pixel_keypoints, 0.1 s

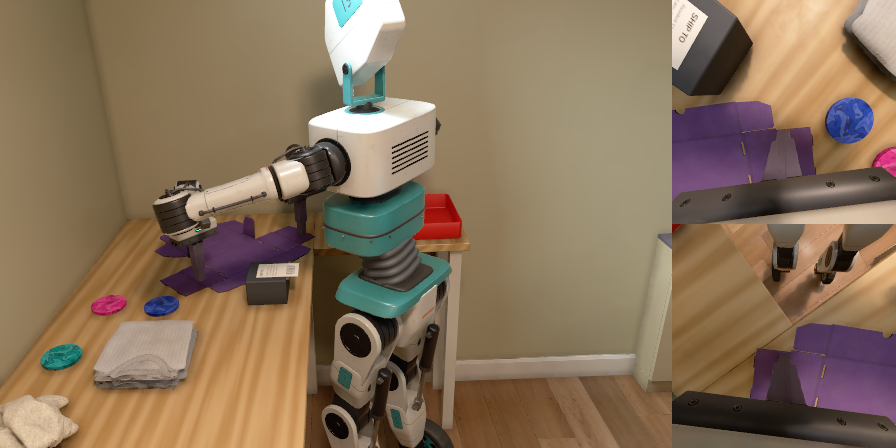R -113 21 1987, 3 91 42, -69 32 -65, 0. L -390 149 1727, 3 91 41, -69 32 -65, 0. Base. Camera 873, -4 -91 -41

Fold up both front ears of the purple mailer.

R469464493474512494468516491 L364527491367586491373581491
